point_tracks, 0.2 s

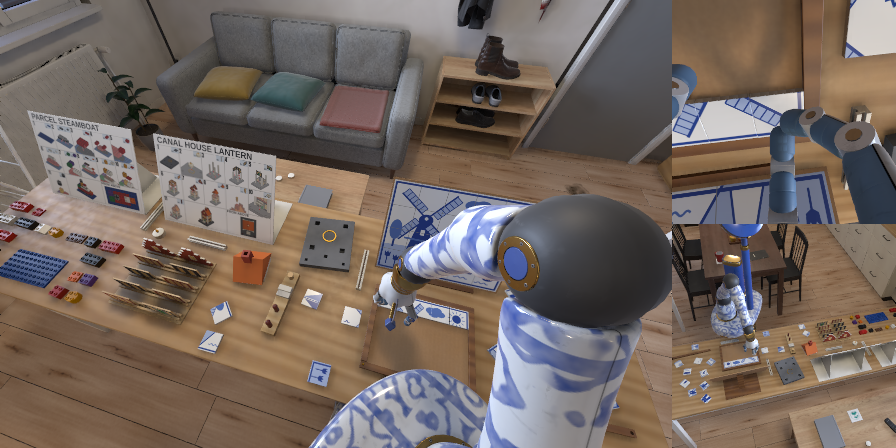R 142 208 738, -6 52 85, -64 -68 36, 41, tips 0 -71 146, 6 2 145, -7 3 146. Base. Head 45 54. Camera 789, 0 -59 -81
0: (399.0, 285.5, 0.636)
1: (395.4, 308.5, 0.727)
2: (379.5, 291.0, 0.749)
3: (0.000, -0.071, 0.146)
4: (0.006, 0.002, 0.145)
5: (-0.007, 0.003, 0.146)
base: (0.000, 0.000, 0.000)
head: (0.785, 0.936)

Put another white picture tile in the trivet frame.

0: (376.2, 284.4, 0.632)
1: (374.8, 304.6, 0.727)
2: (359.1, 296.7, 0.736)
4: (0.002, 0.001, 0.144)
5: (-0.005, 0.003, 0.145)
